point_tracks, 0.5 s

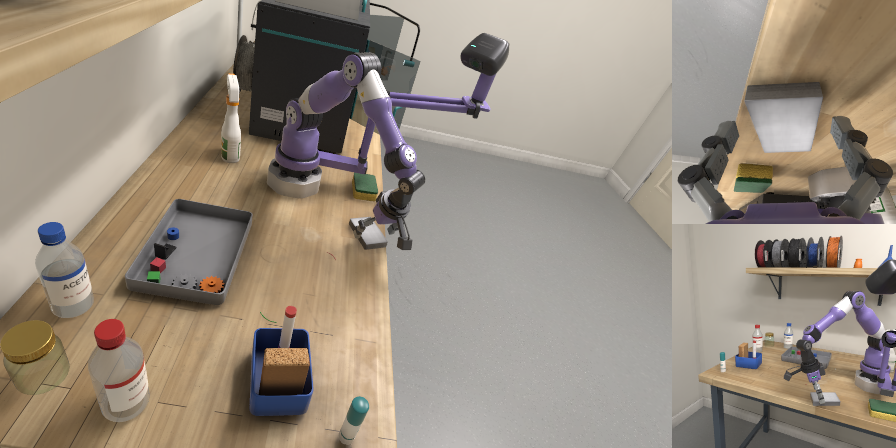R 91 23 989, -30 52 80, -91 9 -40, 82. Camera 619, 19 -78 -60
0: (392.7, 205.4, 0.892)
1: (390.3, 230.6, 1.009)
2: (353.6, 234.7, 0.968)

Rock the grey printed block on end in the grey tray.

0: (391.3, 208.4, 0.898)
1: (382.3, 234.0, 1.007)
2: (359.8, 236.6, 0.982)
